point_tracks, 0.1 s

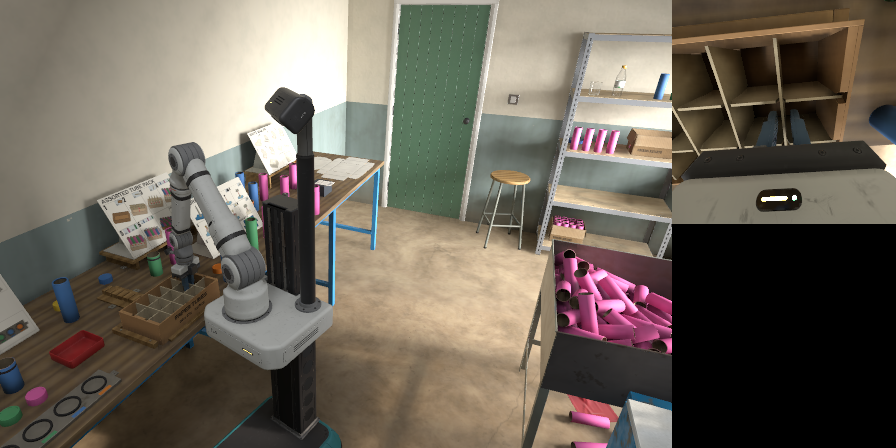R -594 256 1736, -1 90 44, 40 -40 83, 18. Base. Camera 1057, 1 -90 -43
0: (184.0, 260.8, 1.683)
1: (185.0, 288.8, 1.720)
2: (191.4, 283.9, 1.751)
base: (0.000, 0.000, 0.000)

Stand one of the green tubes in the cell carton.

0: (182.9, 253.4, 1.670)
1: (183.9, 281.7, 1.707)
2: (190.4, 276.9, 1.738)
